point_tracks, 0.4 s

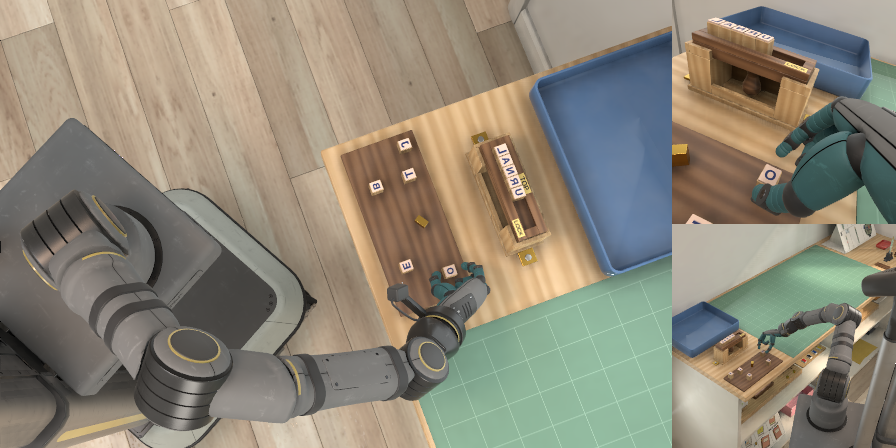R 167 69 1278, -16 -35 92, 95 -31 5, 19, tips 13 18 105, 13 61 105, 5 36 62. Base. Camera 1319, -1 -16 -99
0: (476.7, 308.1, 1.167)
1: (438.4, 275.3, 1.277)
2: (463.6, 266.9, 1.279)
3: (0.013, 0.018, 0.105)
4: (0.013, 0.061, 0.105)
5: (0.005, 0.036, 0.062)
base: (0.000, 0.000, 0.000)

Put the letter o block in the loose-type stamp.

0: (475.4, 308.9, 1.182)
1: (440.6, 275.3, 1.292)
2: (460.2, 269.0, 1.293)
3: (0.013, 0.024, 0.105)
4: (0.013, 0.055, 0.105)
5: (0.005, 0.037, 0.062)
